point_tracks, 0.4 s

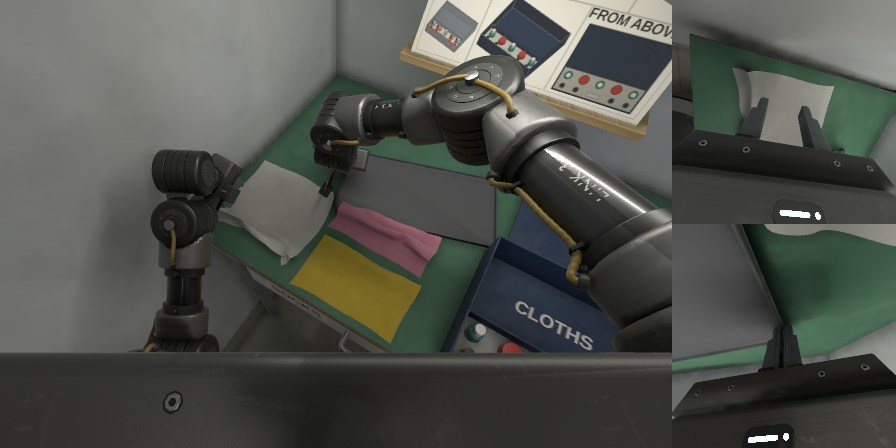R 33 -166 817, 15 -12 98, -97 -22 12, 3. L -234 -70 710, 3 6 100, 48 -87 4, 43. Base. Head 0 60. Camera 647, 0 -50 -87
0: (341.5, 154.6, 0.699)
1: (351.8, 159.9, 0.815)
2: (343.3, 158.2, 0.818)
10: (208.3, 182.1, 0.590)
11: (238.1, 179.9, 0.711)
12: (224.2, 204.4, 0.709)
base: (0.000, 0.000, 0.000)
head: (0.001, 1.046)

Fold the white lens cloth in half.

0: (343.4, 151.2, 0.703)
1: (353.9, 157.0, 0.819)
2: (346.5, 155.4, 0.822)
10: (208.3, 182.2, 0.590)
11: (238.1, 179.9, 0.711)
12: (224.2, 204.4, 0.709)
head: (0.003, 1.046)
